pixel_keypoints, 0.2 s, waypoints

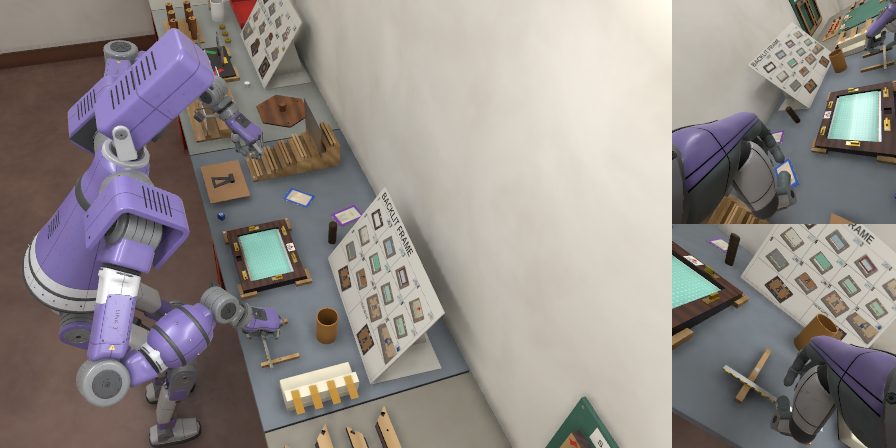R -186 288 1568, -8 69 72, 94 -19 27, 7, tips 17 31 106, 18 63 108, 6 43 74, -10 41 66. L -257 -198 1814, 3 70 71, -89 -30 33, 5, tips 17 -32 106, 18 -61 108, 7 -43 74, -10 -40 66. Base. Camera 1388, 4 -68 -73

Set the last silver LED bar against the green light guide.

R428629505421672504434667505t500499500i500500500m500501500r500500500 Lt500500500i500500500m500500500r500500500 B500500500
